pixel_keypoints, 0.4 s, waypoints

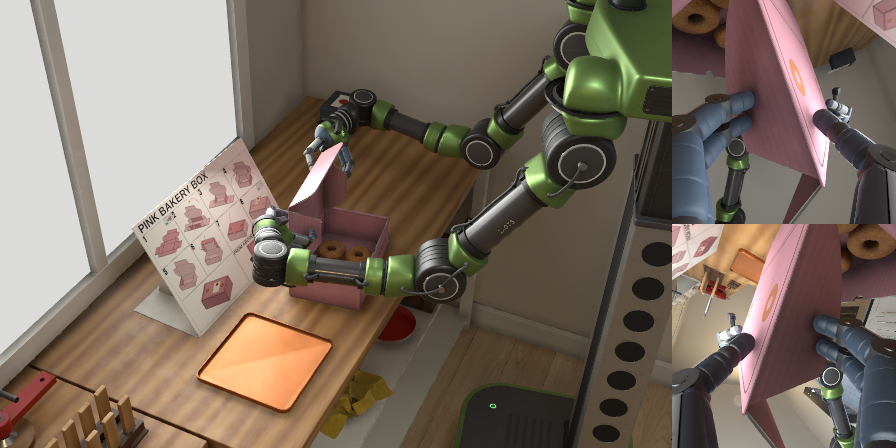R -22 -122 2152, -12 90 -43, 91 27 32, 51, tips 0 -34 146, 12 33 147, -12 36 147. L -89 4 1985, 42 -12 90, -69 -69 22, 51, tips 0 34 145, 12 -33 147, -12 -36 147. Base. Camera 1414, 0 -79 -61

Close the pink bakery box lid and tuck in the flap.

R495373500479428499502437496t500506499i500495499m500494500 L437515509455488506473513506t500494499i500505499m500506499 B500500500
